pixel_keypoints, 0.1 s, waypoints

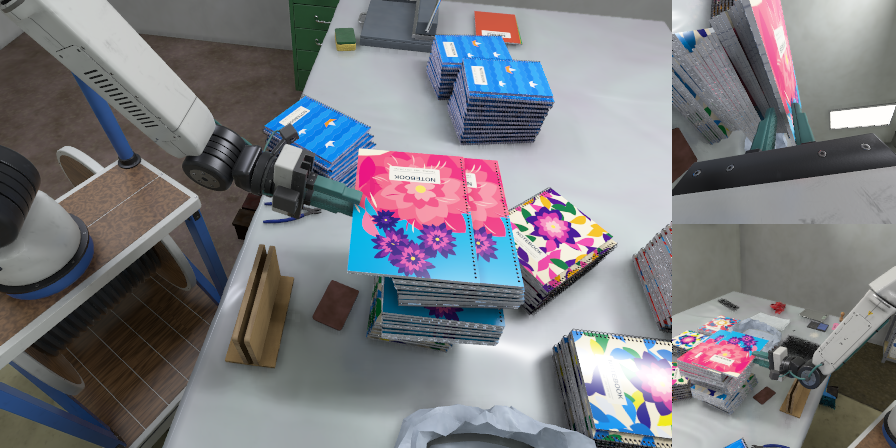R 24 -33 623, 95 31 -2, 17 -56 -81, 22. Camera 1501, 1 -61 -79

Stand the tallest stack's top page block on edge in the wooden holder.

R460447515532487493534460493
